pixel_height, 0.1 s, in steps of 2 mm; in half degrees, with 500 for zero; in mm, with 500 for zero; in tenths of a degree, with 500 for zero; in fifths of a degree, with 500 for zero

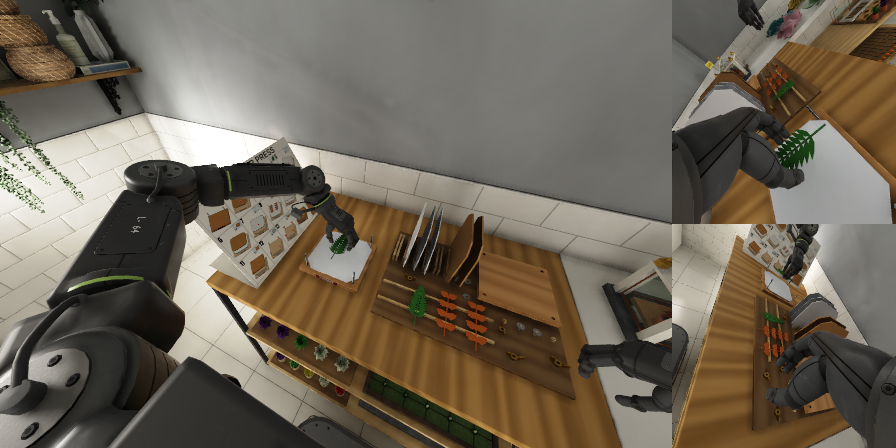R 413 414 83, 0 100 0, -52 0 85, 30, tips 13 18 105, 19 61 105, 5 60 106, -9 34 55, -18 33 50. L 12 483 436, 1 100 0, -90 0 43, 44, tips 13 -11 105, 20 -69 106, 5 -67 105, -8 -34 54, -18 -33 49. Base. Head 26 43. Camera 1400, 0 68 73, 100 0 0

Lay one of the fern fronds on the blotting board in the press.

R605383493500500500501t500500500i500500500r500500500l500500500 L329237455500500501498t500498500i500501500m500500500r500500500l500500500 B500500500
